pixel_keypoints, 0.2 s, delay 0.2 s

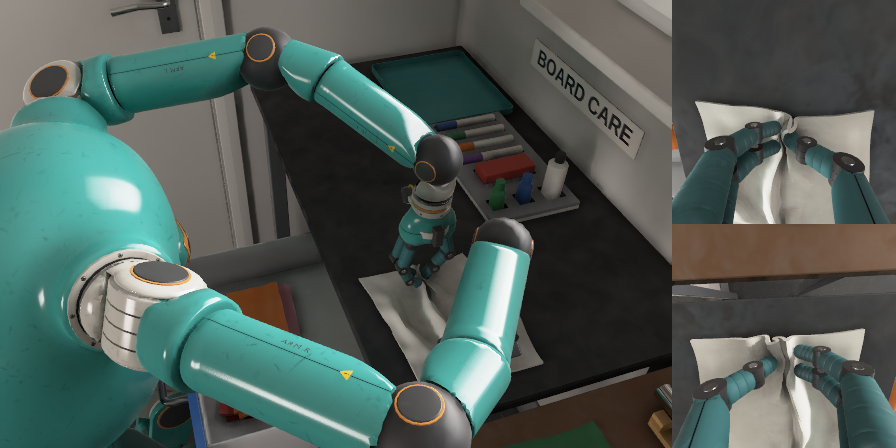R 203 199 965, 0 73 68, -95 21 -22, 17, tips 0 -16 142, 12 18 145, -12 18 144. L 141 82 1092, -1 74 67, 95 -20 23, 2, tips 0 8 142, 12 -11 145, -12 -11 145. Base. Camera 1622, -1 -73 -68

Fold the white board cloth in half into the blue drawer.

R649622500645697499628705501t500506500i500493499m500494499 L591493501588571500578575501t500485492i500514494m500514494
